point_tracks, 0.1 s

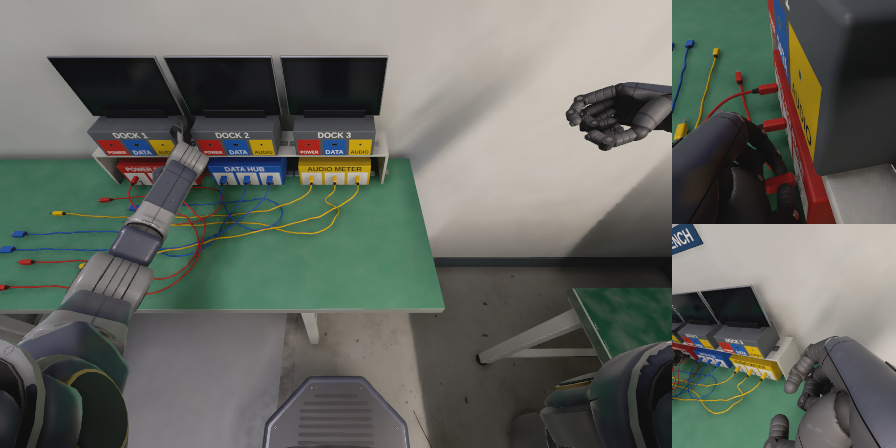R 384 -145 437, -81 46 36, -19 -79 58, 11, tips 17 29 107, 18 66 108, 6 43 74, -10 40 66, -22 39 60. L -455 -126 811, -5 7 100, 99 -13 6, 2, tips 18 -35 106, 18 -58 109, 7 -45 62, -10 -43 56, -22 -41 51. Base. Head 0 54. Camera 1412, 0 -59 -81
0: (668.4, 84.6, 0.394)
1: (581.6, 138.6, 0.428)
2: (568.1, 127.0, 0.446)
3: (0.017, 0.029, 0.107)
4: (0.018, 0.066, 0.108)
5: (0.006, 0.043, 0.074)
6: (-0.010, 0.040, 0.066)
7: (-0.022, 0.039, 0.060)
10: (157.6, 170.0, 0.692)
11: (185.5, 180.3, 0.812)
12: (178.1, 181.2, 0.811)
13: (0.018, -0.035, 0.106)
14: (0.018, -0.058, 0.109)
15: (0.007, -0.045, 0.062)
16: (-0.010, -0.043, 0.056)
17: (-0.022, -0.041, 0.051)
base: (0.000, 0.000, 0.000)
head: (0.002, 0.942)

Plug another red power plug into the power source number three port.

0: (667.3, 84.4, 0.395)
1: (581.0, 138.5, 0.429)
2: (567.2, 126.7, 0.447)
3: (0.018, 0.029, 0.107)
4: (0.018, 0.065, 0.108)
5: (0.006, 0.043, 0.075)
7: (-0.021, 0.039, 0.060)
10: (157.9, 169.8, 0.693)
11: (186.6, 180.2, 0.813)
12: (177.9, 181.0, 0.812)
13: (0.019, -0.032, 0.107)
14: (0.018, -0.061, 0.109)
15: (0.007, -0.045, 0.063)
16: (-0.010, -0.043, 0.055)
17: (-0.021, -0.041, 0.051)
base: (0.000, 0.000, -0.001)
head: (-0.001, 0.940)
